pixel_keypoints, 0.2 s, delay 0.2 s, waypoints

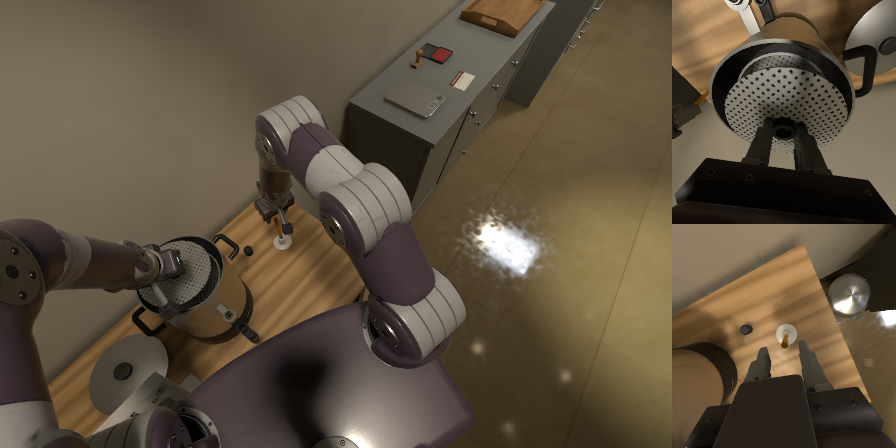R -180 -29 936, -18 28 94, 81 -51 30, 41. L -364 104 707, -15 18 97, -92 33 -20, 31. Base. Camera 982, 0 -52 -86

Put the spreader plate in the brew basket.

R438462499 L318566513330574512350564509 B500500500
